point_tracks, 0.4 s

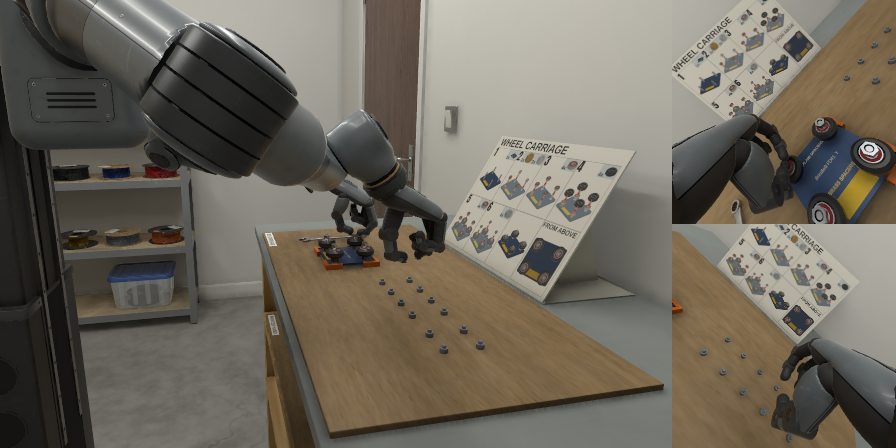R 122 60 799, 0 97 23, 93 -9 37, 8, tips 17 29 108, 25 64 109, 6 43 75, -13 40 66. L 45 26 1146, -1 97 24, -100 -2 5, 0, tips 16 -34 107, 25 -57 109, 6 -44 64, -13 -41 57. Base. Camera 1243, 0 -97 -23
0: (414.4, 186.0, 0.772)
1: (403.7, 261.5, 0.794)
2: (419.2, 259.5, 0.805)
3: (0.017, 0.029, 0.108)
4: (0.025, 0.064, 0.109)
5: (0.006, 0.043, 0.075)
6: (-0.013, 0.040, 0.066)
10: (355.5, 182.2, 1.117)
11: (350.3, 234.1, 1.146)
12: (359.1, 234.2, 1.145)
13: (0.016, -0.034, 0.107)
14: (0.025, -0.057, 0.109)
15: (0.006, -0.044, 0.064)
16: (-0.013, -0.041, 0.057)
base: (0.000, 0.000, 0.000)

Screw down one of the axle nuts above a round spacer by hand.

0: (415.0, 186.3, 0.772)
1: (404.1, 261.8, 0.794)
2: (419.7, 259.8, 0.805)
3: (0.017, 0.028, 0.108)
6: (-0.013, 0.040, 0.067)
10: (356.1, 182.7, 1.117)
11: (352.6, 233.8, 1.153)
12: (358.3, 235.6, 1.138)
13: (0.018, -0.042, 0.104)
14: (0.024, -0.049, 0.104)
15: (0.006, -0.045, 0.063)
16: (-0.013, -0.043, 0.056)
